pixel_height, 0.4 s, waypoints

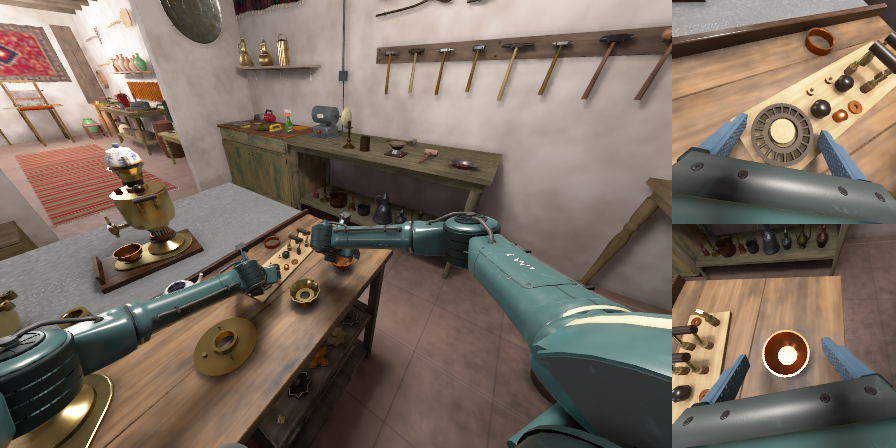R 17 476 561, 22 75 63, 94 0 -33, 100. L -235 526 487, -19 75 64, 96 -1 29, 98. Base. Head -23 33. Camera 555, 0 55 84, 100 0 0

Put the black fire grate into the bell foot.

R340251079 L259279030500499501450 B500500500
